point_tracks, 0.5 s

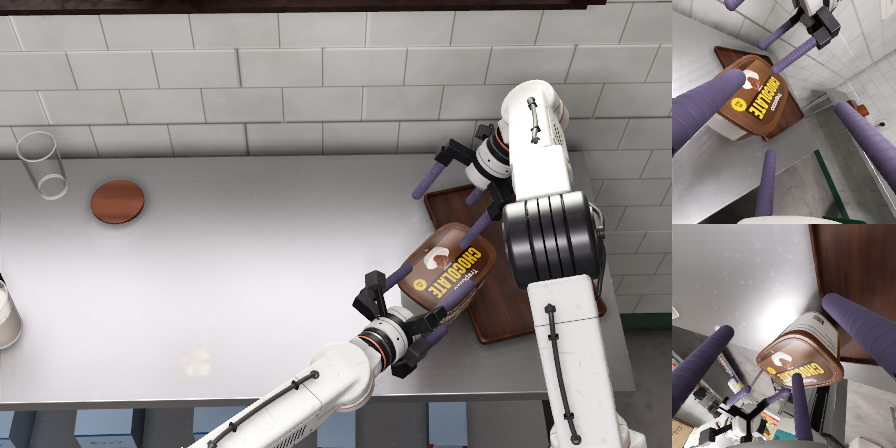R 196 -20 1586, -45 61 66, 62 -32 72, 116. L 161 113 1470, 63 -42 66, 60 -28 -75, 116. Camera 1463, 1 -56 -83
0: (489.4, 165.3, 1.507)
1: (428.5, 223.9, 1.537)
2: (470.8, 199.0, 1.635)
10: (392.4, 332.6, 1.391)
11: (467.5, 285.0, 1.419)
12: (408.7, 304.0, 1.521)

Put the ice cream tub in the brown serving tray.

0: (546.6, 155.9, 1.520)
1: (484.1, 213.3, 1.548)
2: (523.5, 191.1, 1.646)
10: (456.6, 321.3, 1.408)
11: (531.0, 273.0, 1.426)
12: (471.0, 289.3, 1.534)
